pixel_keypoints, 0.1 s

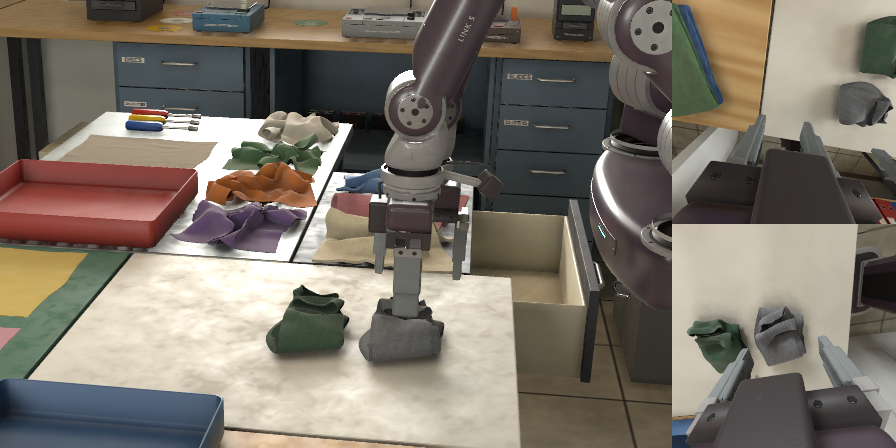R 112 56 1441, -4 93 35, 99 8 -10, 94. L 82 81 1218, -2 94 35, 12 -34 93, 50. Base. Camera 1456, 2 -94 -34

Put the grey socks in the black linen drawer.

R584451494535571494619582494 L574455500 B500500500
